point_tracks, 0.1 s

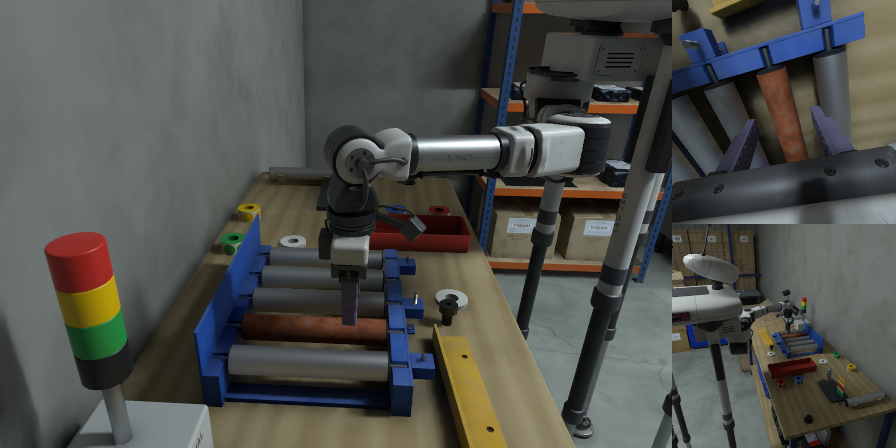R 22 115 697, 0 91 42, -10 42 -90, 63. Base. Camera 500, 1 -91 -42
0: (351.0, 227.4, 0.647)
1: (351.9, 285.9, 0.735)
2: (348.1, 317.8, 0.660)
base: (0.000, 0.000, 0.000)

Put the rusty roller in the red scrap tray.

0: (348.5, 226.4, 0.651)
1: (348.0, 284.7, 0.739)
2: (346.1, 316.4, 0.664)
